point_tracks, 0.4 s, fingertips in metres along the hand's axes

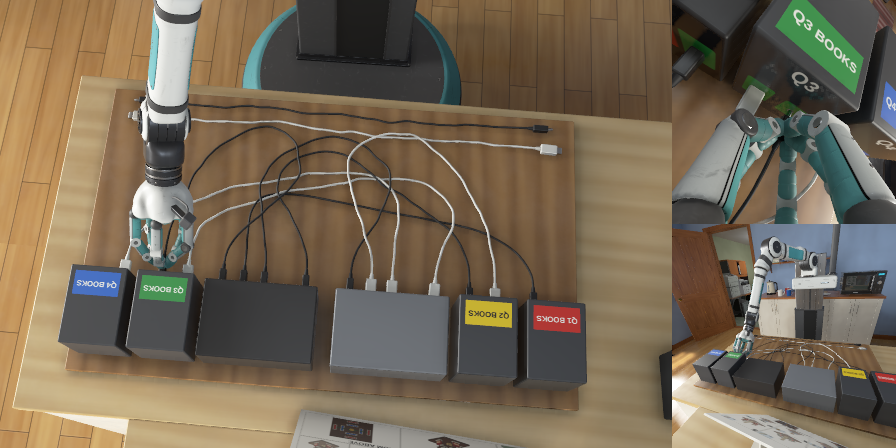R -298 62 1397, -10 90 42, -93 -23 28, 6, tips 0 -10 144, 9 -3 143, 5 7 143, -4 13 145, -11 -8 145. Base. Camera 1412, 0 -31 -95
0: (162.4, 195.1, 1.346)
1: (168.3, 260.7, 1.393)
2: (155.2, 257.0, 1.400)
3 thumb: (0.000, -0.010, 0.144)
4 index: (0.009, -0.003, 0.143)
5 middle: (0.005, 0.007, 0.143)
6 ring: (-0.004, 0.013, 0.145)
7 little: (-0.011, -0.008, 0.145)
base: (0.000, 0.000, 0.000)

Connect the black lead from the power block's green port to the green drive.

0: (161.7, 199.1, 1.343)
1: (166.2, 264.3, 1.391)
2: (156.1, 261.4, 1.396)
3 thumb: (0.000, -0.002, 0.138)
4 index: (-0.004, 0.002, 0.133)
5 middle: (-0.003, -0.004, 0.134)
6 ring: (0.004, -0.005, 0.133)
7 little: (0.005, 0.002, 0.133)
